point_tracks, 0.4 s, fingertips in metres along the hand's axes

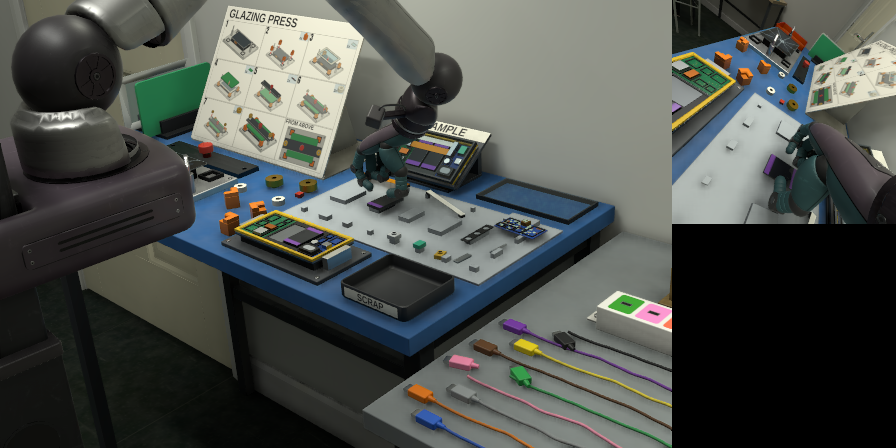R 73 -45 1499, 6 92 38, -67 -25 70, 21, tips 17 22 107, 17 72 107, 6 44 74, -10 40 66, -22 39 59. Base. Camera 617, -8 -90 -42
0: (376.6, 124.2, 1.453)
1: (388.9, 198.1, 1.484)
2: (371.1, 192.3, 1.513)
3 thumb: (0.017, 0.022, 0.107)
4 index: (0.017, 0.072, 0.107)
5 middle: (0.006, 0.044, 0.074)
6 ring: (-0.010, 0.040, 0.066)
7 little: (-0.022, 0.039, 0.059)
base: (0.000, 0.000, 0.000)

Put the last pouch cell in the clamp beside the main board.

0: (382.9, 127.5, 1.461)
1: (395.4, 200.8, 1.493)
2: (377.8, 195.1, 1.522)
3 thumb: (0.016, 0.021, 0.107)
